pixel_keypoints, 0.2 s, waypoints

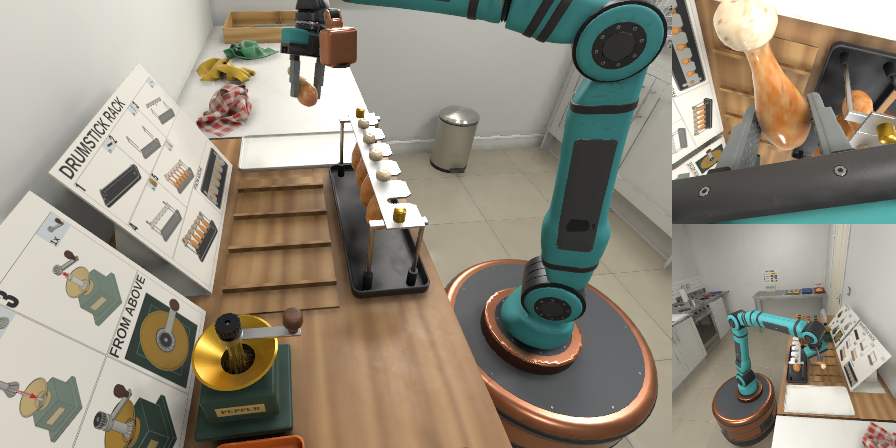R -67 -289 837, -11 92 37, 85 -10 51, 44. Camera 1394, 1 -76 -65

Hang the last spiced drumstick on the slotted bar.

R525196387498291402517294415
